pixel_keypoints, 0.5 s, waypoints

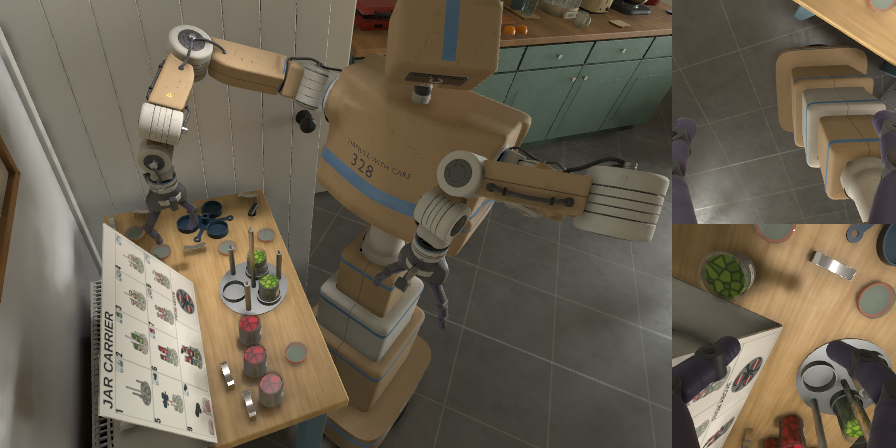R -395 20 1054, -10 71 70, 73 -42 53, 64, tips 0 -41 146, 0 40 146. L 143 151 842, -10 71 70, -79 -48 38, 126, tips 0 75 146, 0 -74 147. Base. Camera 955, 10 -71 -70

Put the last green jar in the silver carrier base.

R300484516293549513329524516t500500500i500500500 L586555499541585499604646499 B500500500
